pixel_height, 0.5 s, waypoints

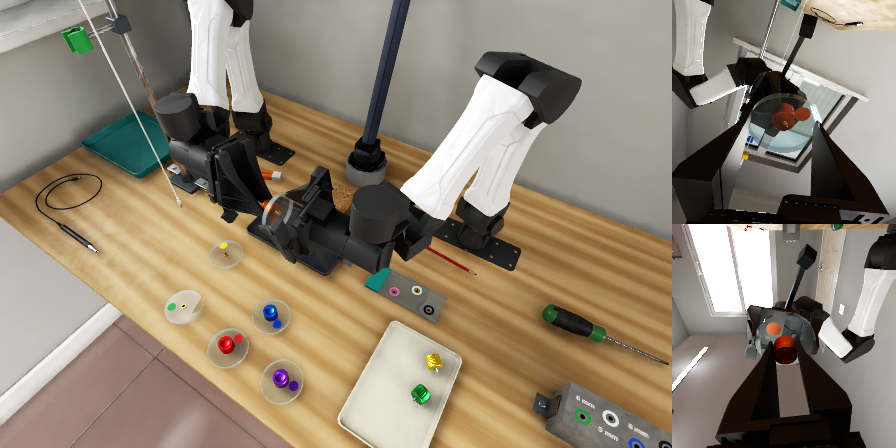R -118 449 401, 84 -1 -55, 54 19 82, 24. L -96 444 389, -84 -1 54, -53 20 -82, 69. Camera 634, 0 77 64, 100 1 0

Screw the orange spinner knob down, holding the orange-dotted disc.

R268206186605498431496 L277213189394500568490
